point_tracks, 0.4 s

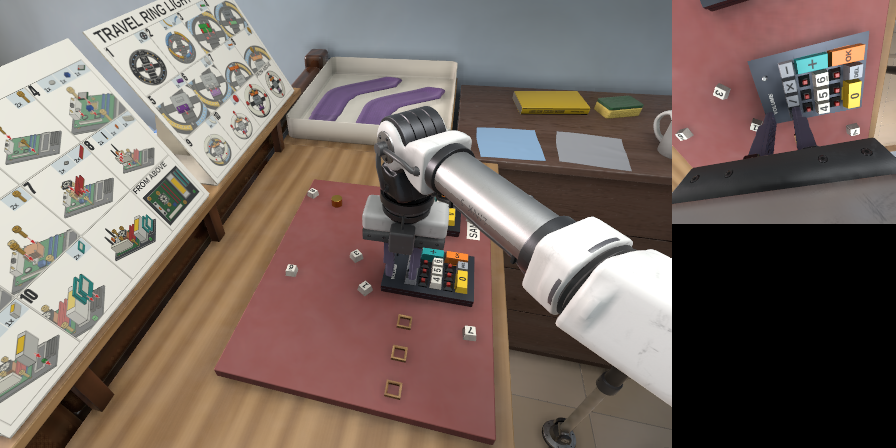R 101 69 600, 6 75 66, 97 13 -23, 24. Camera 1387, -6 -74 -67
0: (405.2, 207.3, 0.520)
1: (386.2, 265.3, 0.605)
2: (415.0, 269.6, 0.595)

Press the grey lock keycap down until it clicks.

0: (406.5, 204.1, 0.514)
1: (387.2, 263.0, 0.599)
2: (416.3, 267.3, 0.589)
